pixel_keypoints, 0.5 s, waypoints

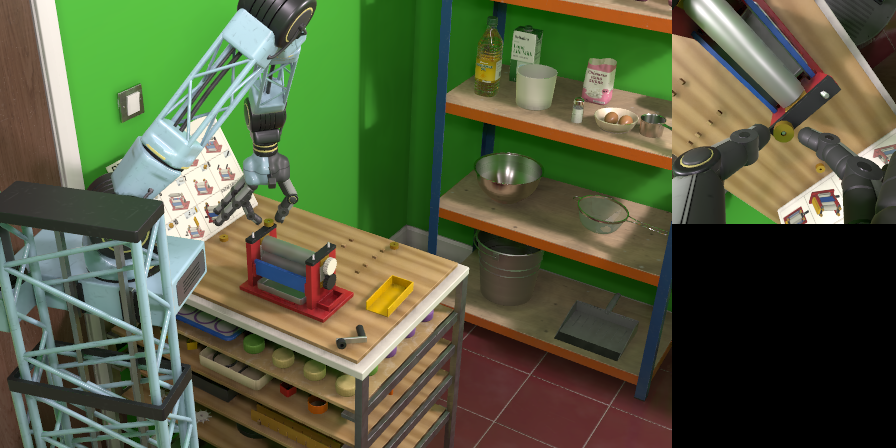R -169 -21 2304, 0 86 50, -99 8 -14, 30, tips 0 -28 176, 30 125 157, 0 26 178, -30 122 159. Base. Camera 1347, 0 -86 -51

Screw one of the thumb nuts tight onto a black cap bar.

R430422500439483503424490498t500500500i500500500m500500500r500503497 B500500500
